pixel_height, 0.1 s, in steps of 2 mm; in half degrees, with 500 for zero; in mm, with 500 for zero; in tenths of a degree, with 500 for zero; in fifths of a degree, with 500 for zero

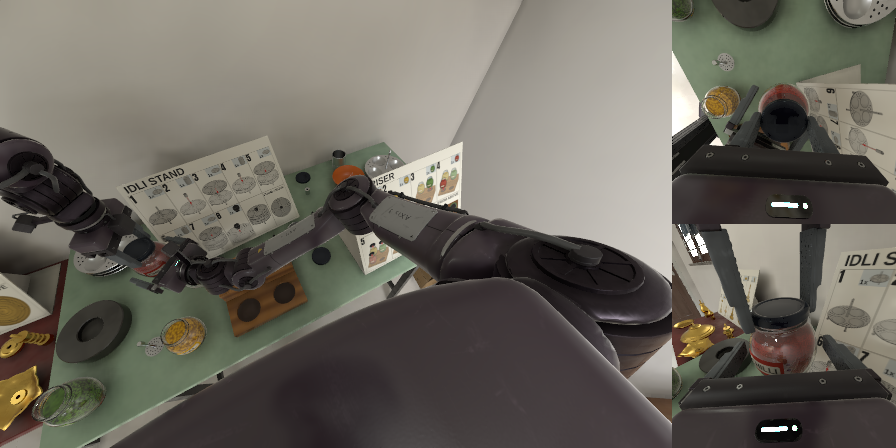R -461 530 244, -94 21 28, 29 0 96, 110. L -463 474 245, 0 100 0, -19 0 98, 65. Base. Head -27 56. Camera 1477, 0 83 56, 100 0 0

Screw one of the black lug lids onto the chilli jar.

R152258473500500500500 L137248502500500500490 B500500500
